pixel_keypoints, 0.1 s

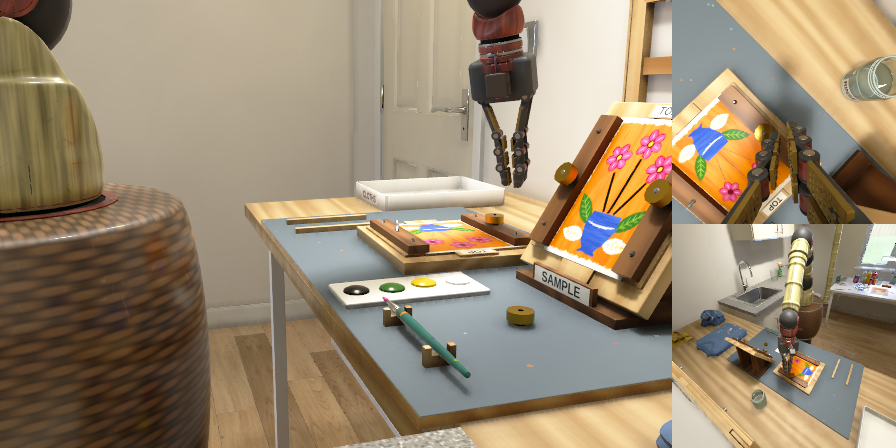R 279 -81 1011, 18 94 31, 88 -1 -48, 8. Base. Camera 270, -1 -98 -21

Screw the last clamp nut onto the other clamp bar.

R659284440656404455699387450 B500500500
